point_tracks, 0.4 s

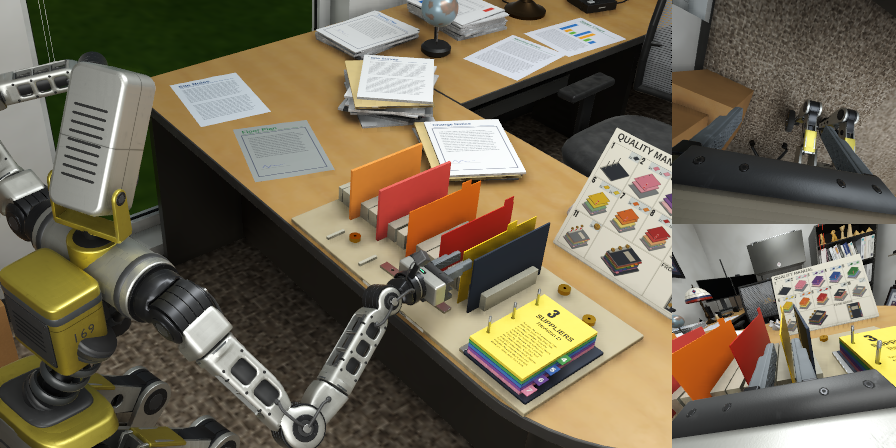R 255 76 1779, 80 -34 49, 60 48 -64, 22. L -527 -165 1989, -2 81 59, 76 40 -51, 110. Base. Camera 1972, 2 -81 -59
0: (415.5, 282.3, 1.719)
1: (452.4, 254.9, 1.792)
2: (466.7, 265.5, 1.765)
10: (97.6, 104.8, 1.918)
11: (123.0, 161.4, 1.955)
12: (87.4, 141.4, 2.022)
base: (0.000, 0.000, 0.000)

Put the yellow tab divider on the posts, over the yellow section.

0: (422.6, 278.5, 1.728)
1: (459.0, 251.8, 1.801)
2: (473.4, 262.2, 1.774)
10: (97.7, 104.8, 1.918)
11: (123.0, 161.4, 1.956)
12: (87.5, 141.4, 2.022)
